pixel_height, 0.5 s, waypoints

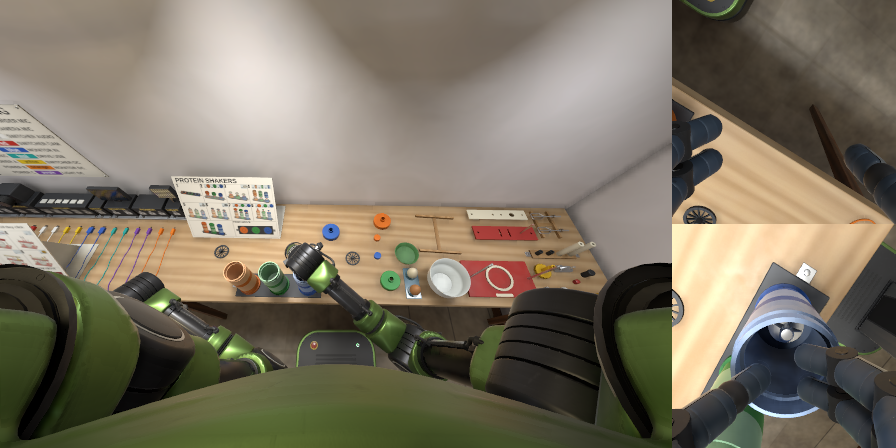R -116 764 260, 1 100 -1, 58 -2 -82, 15, tips 0 -17 146, 12 15 147, -12 15 147. L -520 756 91, 0 100 0, -88 0 -48, 76, tips 0 47 146, 12 -46 147, -12 -46 147. Base. Camera 968, 0 86 51, 100 0 0

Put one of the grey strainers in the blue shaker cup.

R299265229499534494501t500500500i500499500m500500500 L168320212500500500501t500500500i500500500m500500500 B500500500
